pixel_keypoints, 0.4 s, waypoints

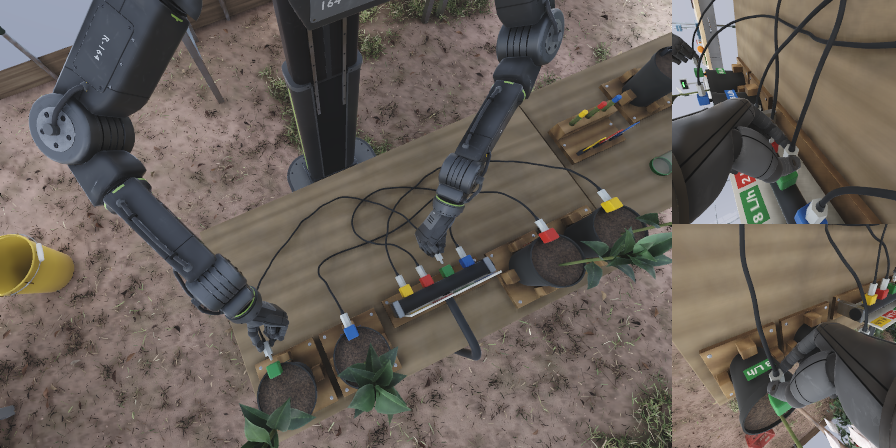R -138 238 617, -7 95 31, 72 -17 67, 3, tips 13 28 104, 13 50 105, 6 38 52, -9 36 47, -18 35 43. L 239 65 741, 42 75 52, 89 -45 -7, 2, tips 13 -29 104, 14 -50 105, 5 -38 52, -9 -36 47, -18 -35 43. Base. Camera 809, -2 -28 -96

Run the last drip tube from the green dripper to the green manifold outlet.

R431602497427684502434677495t500518493i503482492m500500500r500499500l501499501 L587486497603541497597546497t500482493i503518493m500500500r500501500l500500500 B500500500
